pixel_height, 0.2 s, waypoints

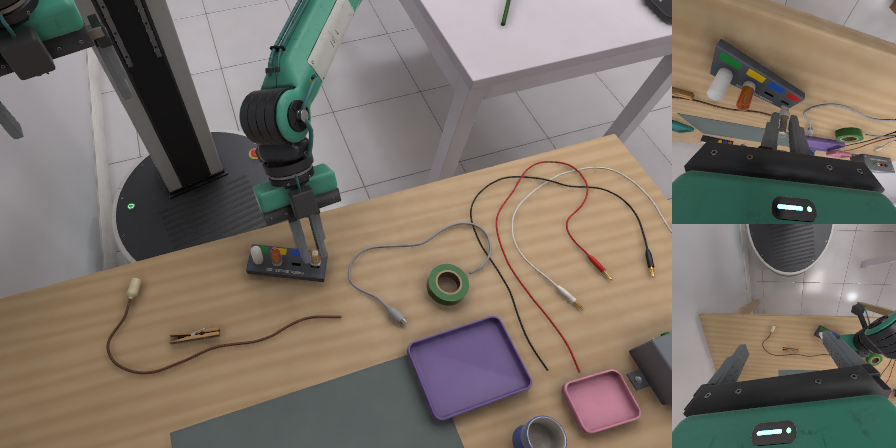R -292 383 370, 0 100 0, 87 0 49, 110. L -29 630 314, 22 82 -53, 92 0 38, 15. Camera 684, 1 87 50, 100 -1 0

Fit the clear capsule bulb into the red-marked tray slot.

R068104301500500500500 L312252048500500500495
